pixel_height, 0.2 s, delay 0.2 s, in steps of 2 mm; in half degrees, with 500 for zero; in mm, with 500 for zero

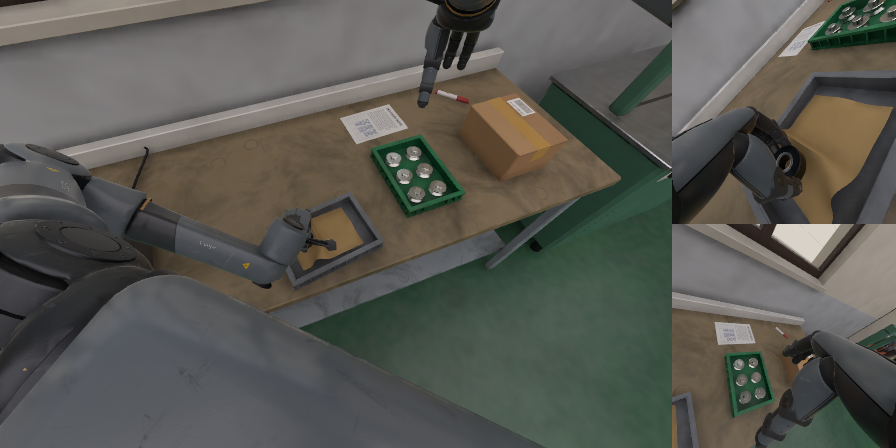R 159 280 445, 0 100 0, 41 0 91, 96, tips 17 -13 122, 29 106 123, 6 107 125, -18 107 121. L -84 675 361, 0 100 1, 4 1 -100, 41, tips 17 -15 124, 26 -71 125, 6 -72 125, -14 -66 121. Camera 1545, 0 86 51, 100 0 0

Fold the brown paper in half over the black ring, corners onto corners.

R432076633i500500500m500500500r500500500 L306235435500500500485t503481497i499514497m500504498r500500500
